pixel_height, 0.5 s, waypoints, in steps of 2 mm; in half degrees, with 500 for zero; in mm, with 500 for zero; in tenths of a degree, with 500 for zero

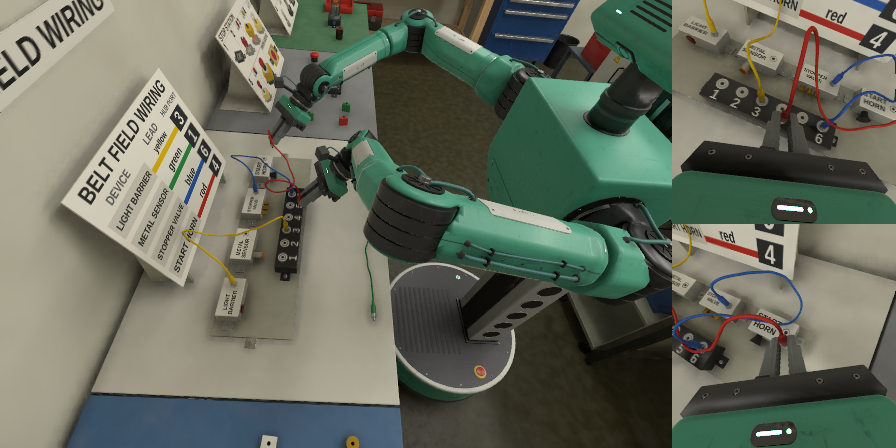R -141 638 804, -58 72 -39, -56 0 83, 11. L -37 638 563, -69 70 -17, -23 1 97, 11. Base. Camera 1591, 6 79 60, 100 -7 0

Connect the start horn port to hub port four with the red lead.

R264147465500500500489 L290206464500500500489 B500500500
